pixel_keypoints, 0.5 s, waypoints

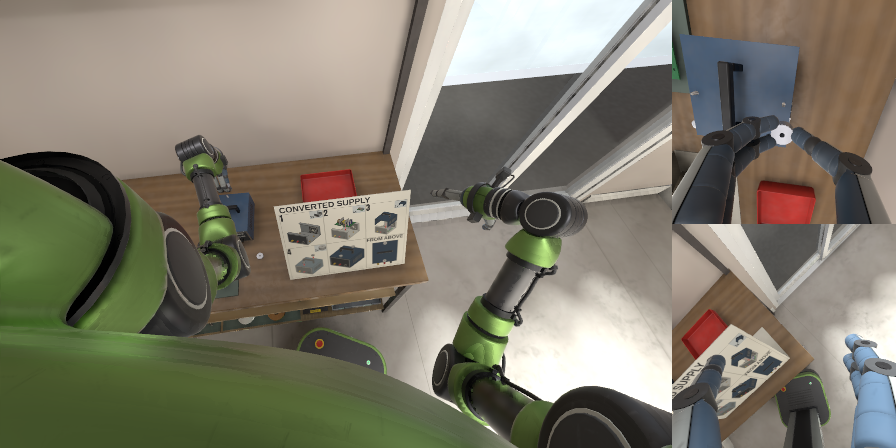R 314 -40 678, 9 4 100, 86 50 -10, 126, tips 0 -75 146, 12 74 147, -12 74 147. L -396 -141 980, 1 53 85, -13 -84 53, 13, tips 0 16 144, 12 -14 146, -12 -15 146. Base. Camera 1824, 0 -46 -89

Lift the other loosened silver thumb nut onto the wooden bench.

R646466501598453501651497501i500500500m500500500 L423408590430437578429444586t500482492i500514494m500514495 B500500500
